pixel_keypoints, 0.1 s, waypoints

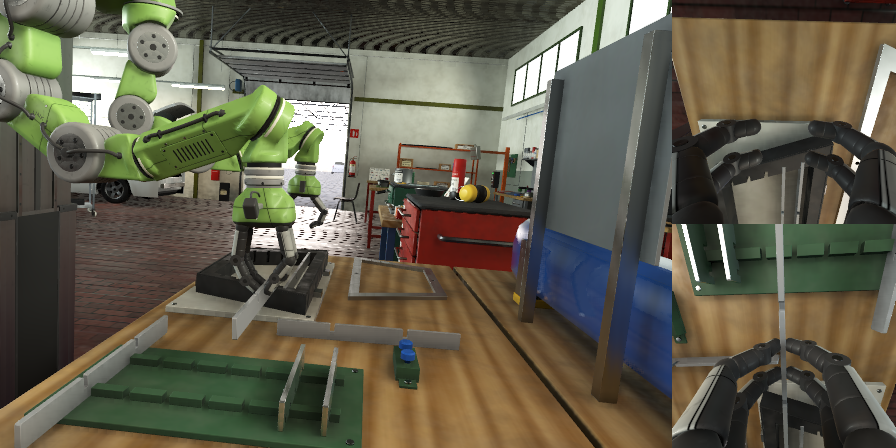R -110 92 760, -1 99 11, -100 -2 7, 0, tips 18 -9 146, 18 8 147, -18 8 146, -18 -9 146. L -98 10 1400, -8 99 13, 99 9 -6, 46, tips 18 31 131, 18 -31 131, -18 -31 131, -18 31 131. Base. Camera 288, 8 -99 -12

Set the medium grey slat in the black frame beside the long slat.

R427466600434570599425570599t500514493i500479489m500482491r500519491 L468441500474505500455502500t500500500i500500500m500500500r500500500 B500500500
